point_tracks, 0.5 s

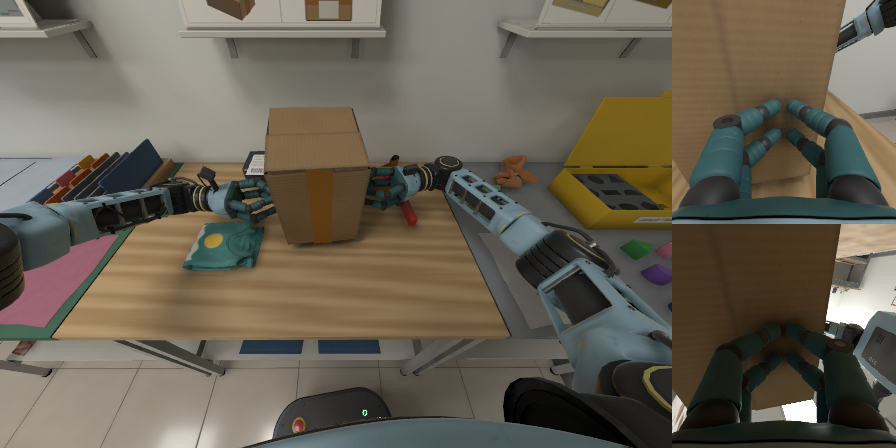R 70 -76 539, -95 25 -18, 31 80 -52, 5, tips 19 -11 131, 19 10 131, -19 11 131, -19 -11 131. L -148 -53 519, 100 4 0, -3 84 -55, 5, tips 19 10 131, 19 -11 131, -19 -11 131, -19 10 131. Base. Head -9 49. Camera 514, 0 -66 -75
0: (409.0, 180.6, 0.561)
1: (362.3, 187.4, 0.546)
2: (366.1, 195.0, 0.533)
3: (0.019, -0.011, 0.131)
4: (0.019, 0.010, 0.131)
5: (-0.019, 0.011, 0.131)
6: (-0.019, -0.011, 0.131)
10: (218.4, 198.1, 0.519)
11: (269.5, 204.2, 0.512)
12: (271.5, 195.8, 0.526)
13: (0.019, 0.010, 0.131)
14: (0.019, -0.011, 0.131)
15: (-0.019, -0.011, 0.131)
16: (-0.019, 0.010, 0.131)
base: (0.000, 0.000, 0.000)
head: (-0.151, 0.851)

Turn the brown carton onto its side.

0: (404.6, 186.3, 0.576)
1: (359.0, 192.8, 0.560)
2: (363.4, 200.1, 0.543)
3: (0.019, -0.014, 0.132)
4: (0.019, 0.010, 0.132)
6: (-0.019, -0.020, 0.133)
10: (224.0, 203.9, 0.535)
11: (273.0, 209.4, 0.522)
12: (275.7, 200.4, 0.541)
14: (0.019, -0.017, 0.133)
15: (-0.019, -0.018, 0.134)
